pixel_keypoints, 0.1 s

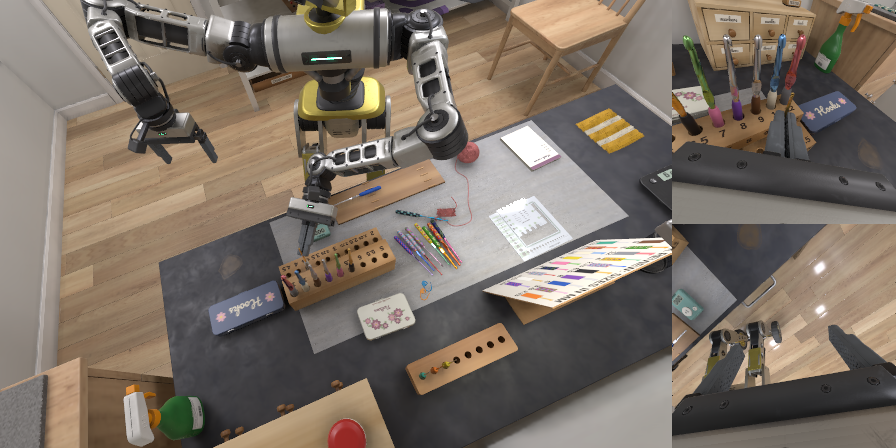R -359 -163 796, 10 48 87, -99 0 12, 110. L -78 65 783, -22 98 -4, -95 -20 23, 2. Base. Camera 835, -10 -48 -87

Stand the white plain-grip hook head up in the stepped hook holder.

R326344500379399500329400500 L478466500461536502474541498 B500500500
